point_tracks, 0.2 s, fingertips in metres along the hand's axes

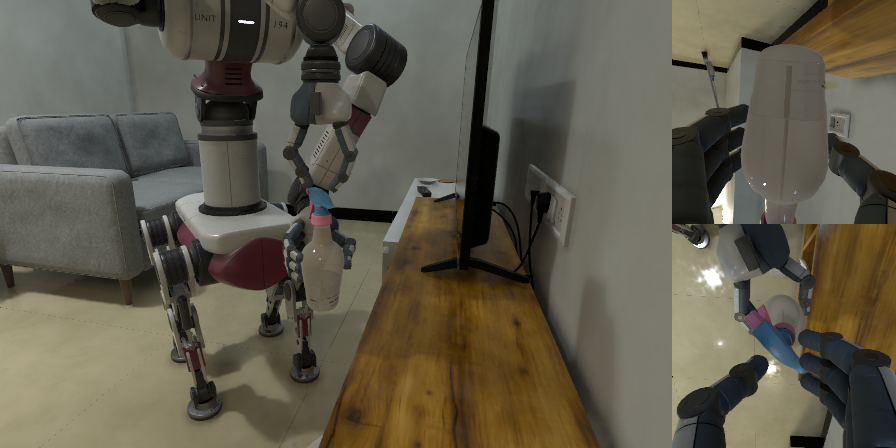R -23 -74 656, 0 96 28, 99 3 -12, 28, tips 0 -24 145, 23 22 147, 0 22 147, -23 22 147. L -25 69 706, 16 57 -81, 99 -5 15, 65, tips 0 42 144, 23 -37 147, 0 -40 147, -23 -38 147. Camera 404, 0 -96 -28
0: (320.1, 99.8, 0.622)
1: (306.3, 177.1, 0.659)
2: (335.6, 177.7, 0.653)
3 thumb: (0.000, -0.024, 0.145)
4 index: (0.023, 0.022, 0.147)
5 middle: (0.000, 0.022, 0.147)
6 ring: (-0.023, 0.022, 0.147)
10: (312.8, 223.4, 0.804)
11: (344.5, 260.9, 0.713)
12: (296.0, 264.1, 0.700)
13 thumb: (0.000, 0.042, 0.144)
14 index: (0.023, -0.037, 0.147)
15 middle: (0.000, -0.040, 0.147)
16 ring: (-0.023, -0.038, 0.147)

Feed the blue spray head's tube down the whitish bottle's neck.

0: (319.6, 99.8, 0.623)
1: (306.1, 178.2, 0.649)
2: (334.3, 176.5, 0.665)
6 ring: (-0.023, 0.021, 0.147)
10: (312.7, 223.0, 0.804)
11: (340.3, 260.7, 0.712)
12: (300.3, 263.3, 0.701)
13 thumb: (0.000, 0.015, 0.139)
14 index: (0.023, -0.021, 0.144)
15 middle: (0.000, -0.025, 0.145)
16 ring: (-0.023, -0.023, 0.144)
